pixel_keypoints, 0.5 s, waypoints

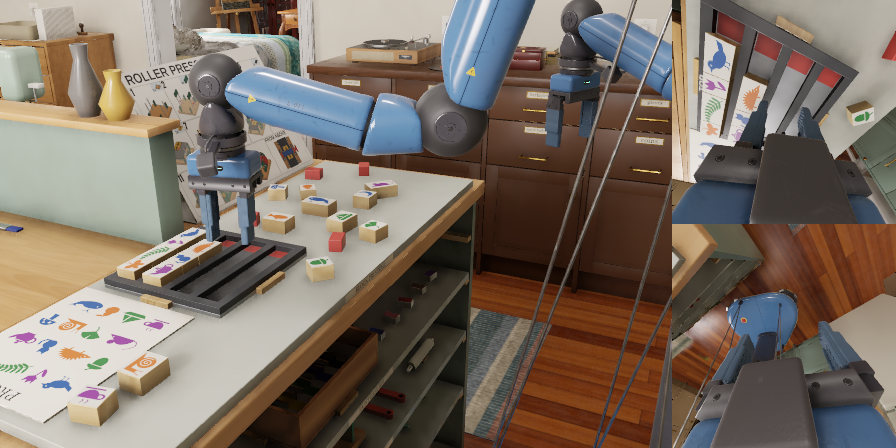R 463 -175 1348, 3 93 37, 81 -24 54, 94. L -157 13 1011, 3 93 37, 96 7 -25, 45. Base. Camera 456, -3 -93 -37

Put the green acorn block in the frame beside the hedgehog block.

R737276500713374500749360500 L478406466503521485460532450 B500500500
